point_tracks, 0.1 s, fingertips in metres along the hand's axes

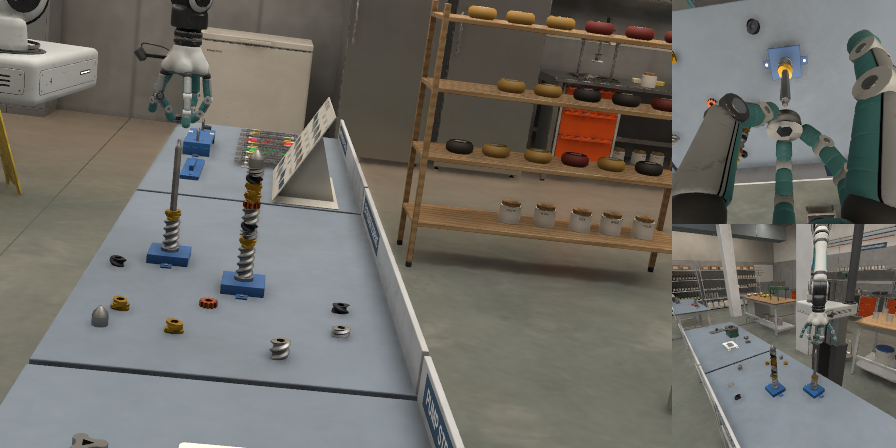R -331 -234 2113, -12 96 24, 84 -3 54, 31, tips 0 -22 146, 89 -29 145, 14 19 147, -14 19 146, -89 -29 145. Base. Camera 677, 13 -96 -25
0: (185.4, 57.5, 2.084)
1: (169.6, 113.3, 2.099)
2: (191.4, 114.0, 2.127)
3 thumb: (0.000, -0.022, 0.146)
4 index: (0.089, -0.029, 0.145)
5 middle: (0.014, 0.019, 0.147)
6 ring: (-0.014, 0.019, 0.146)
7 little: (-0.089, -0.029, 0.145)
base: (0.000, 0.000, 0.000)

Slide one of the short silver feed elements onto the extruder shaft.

0: (185.4, 58.8, 2.084)
1: (172.7, 114.8, 2.103)
2: (188.2, 115.2, 2.123)
3 thumb: (0.000, -0.013, 0.142)
5 middle: (0.010, 0.013, 0.144)
6 ring: (-0.009, 0.013, 0.143)
7 little: (-0.090, -0.029, 0.145)
